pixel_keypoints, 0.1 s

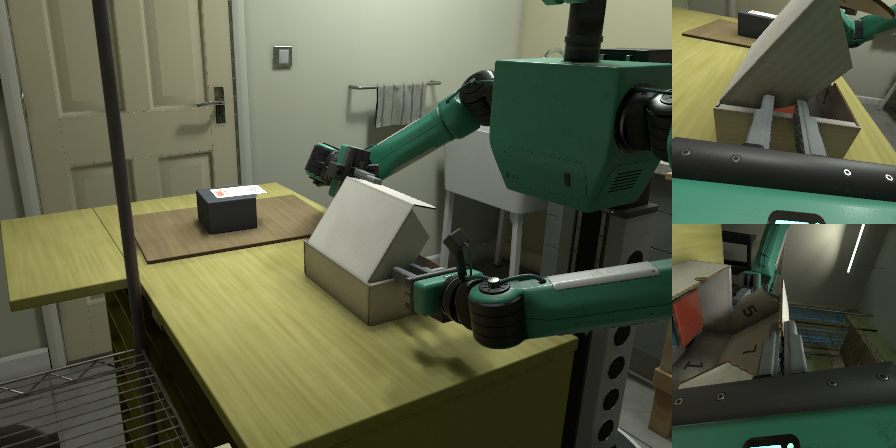R 73 -77 1128, 48 28 -84, 26 -95 -17, 2. L 116 80 954, -47 -19 86, 88 -14 45, 21. Base. Camera 463, 0 -95 -32

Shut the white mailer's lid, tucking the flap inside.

R503428499530459499538435501 L616613505580581505559589505 B500500500
